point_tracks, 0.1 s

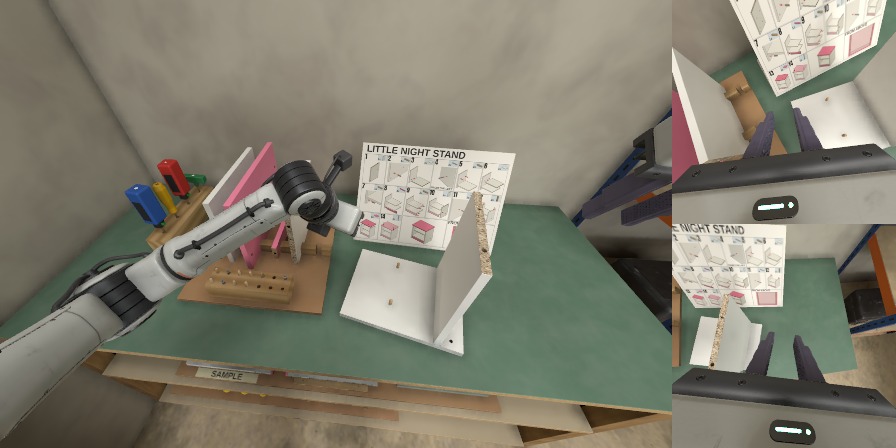R 400 -17 355, 18 33 93, 94 22 -26, 36. L 22 7 587, 28 22 93, 87 36 -35, 36. Base. Head 6 43. Camera 589, 0 -73 -69
0: (715.3, 165.8, 0.244)
1: (587.8, 207.1, 0.362)
2: (635.6, 215.2, 0.348)
10: (328.7, 212.9, 0.474)
11: (354.5, 230.2, 0.577)
12: (333.9, 221.7, 0.596)
base: (0.000, 0.000, 0.000)
head: (0.100, 0.758)

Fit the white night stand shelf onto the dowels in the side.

0: (715.0, 165.8, 0.244)
1: (587.7, 207.2, 0.362)
2: (635.6, 215.3, 0.348)
10: (308.5, 204.9, 0.453)
11: (337.0, 220.9, 0.560)
12: (315.2, 213.8, 0.576)
